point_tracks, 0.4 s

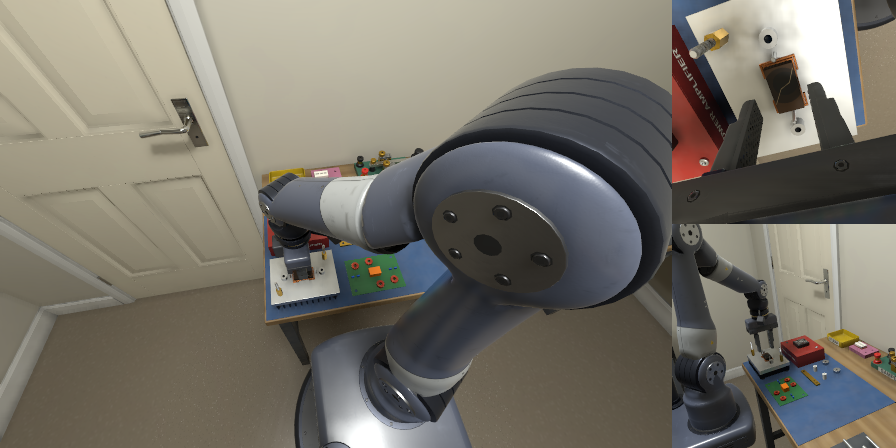R -79 95 599, 1 60 80, 18 79 -59, 40. Base. Camera 624, 0 -60 -80
0: (293.6, 234.9, 0.503)
1: (299.4, 253.2, 0.616)
2: (302.1, 276.2, 0.581)
base: (0.000, 0.000, 0.000)

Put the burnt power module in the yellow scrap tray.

0: (293.6, 236.7, 0.507)
1: (299.1, 254.7, 0.621)
2: (301.8, 277.5, 0.585)
